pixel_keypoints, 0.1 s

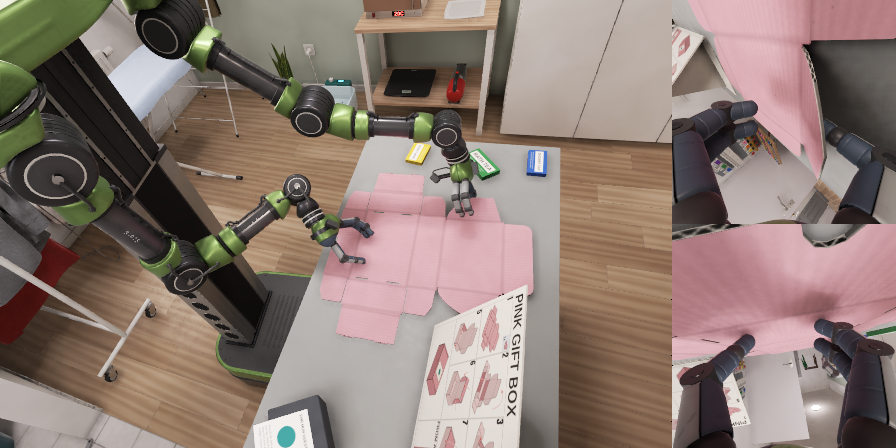R 75 61 1052, 87 40 28, 24 -85 47, 65, tips 0 -41 146, 12 41 147, -12 41 147. L 358 -27 1029, 19 98 1, 53 -11 84, 53, tips 0 36 132, 12 -34 134, -12 -34 134. Base. Camera 1769, -19 -60 -78

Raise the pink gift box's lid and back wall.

R489510505523558506530514509t500499501i500501501m500500500 L620412490634478477622477474t500502504i500498503m500498503 B500500500
